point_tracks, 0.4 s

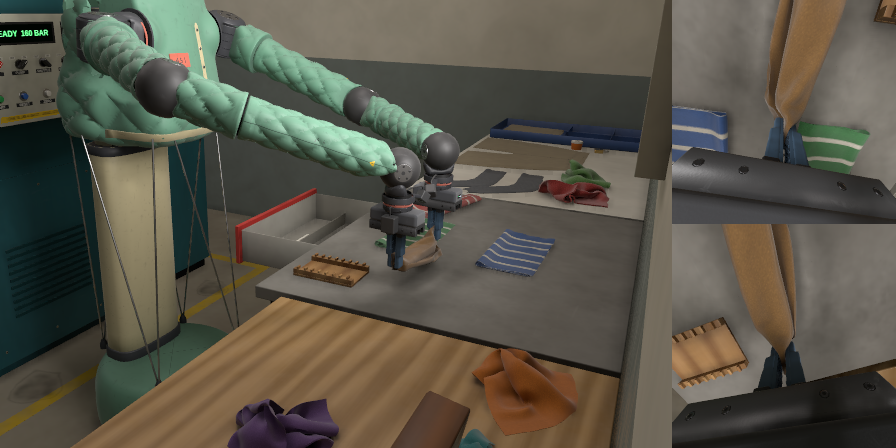R 129 82 1401, -2 95 32, 84 18 -51, 7. L 241 25 1568, -2 95 32, -84 -19 52, 4. Base. Camera 1393, 2 -95 -32
0: (396.6, 207.9, 1.363)
1: (388.7, 259.0, 1.408)
2: (399.6, 261.6, 1.394)
10: (436.8, 186.0, 1.529)
11: (428.9, 232.4, 1.574)
12: (438.0, 234.3, 1.562)
base: (0.000, 0.000, 0.000)

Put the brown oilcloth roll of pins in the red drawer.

0: (391.9, 196.6, 1.384)
1: (384.3, 247.4, 1.428)
2: (394.7, 249.8, 1.415)
10: (431.3, 176.5, 1.551)
11: (424.1, 222.5, 1.596)
12: (432.2, 224.2, 1.584)
